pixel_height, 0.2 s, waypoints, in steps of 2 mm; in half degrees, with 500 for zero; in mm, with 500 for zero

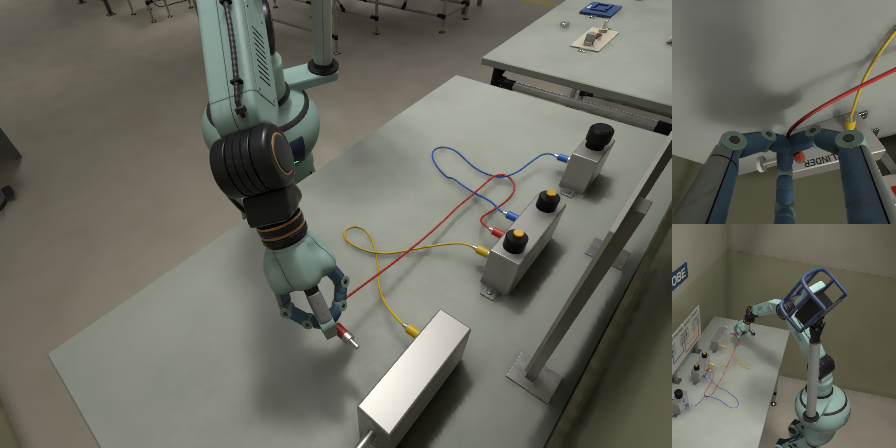R -46 493 290, 26 91 -32, 95 -30 -7, 0, tips 0 1 131, 8 9 131, -8 6 131. Camera 1430, -5 71 71, 100 6 0

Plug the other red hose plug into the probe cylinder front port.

R325357455499499500521t500519480i476482473m524485474
